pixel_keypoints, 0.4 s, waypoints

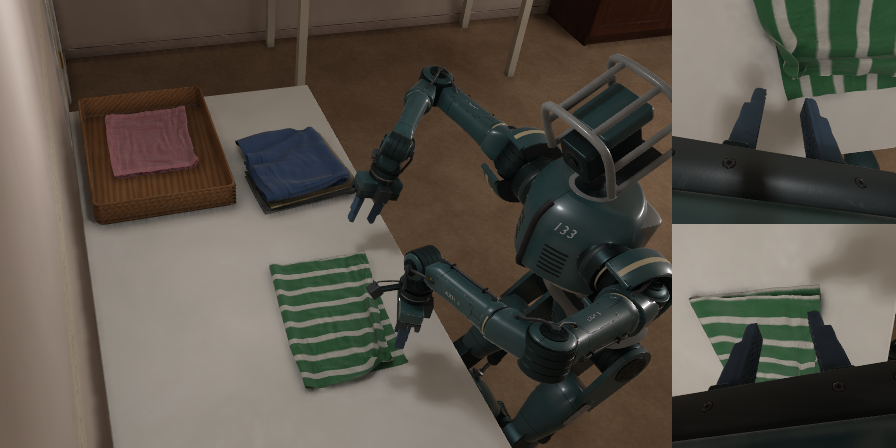R 63 -17 1824, -36 76 54, 87 6 49, 45. L 135 235 1584, -17 76 62, 8 -62 78, 34. Base. Camera 2097, 7 -74 -66

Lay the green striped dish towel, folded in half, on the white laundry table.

R544430500 L561623519549664519558692522 B500500500
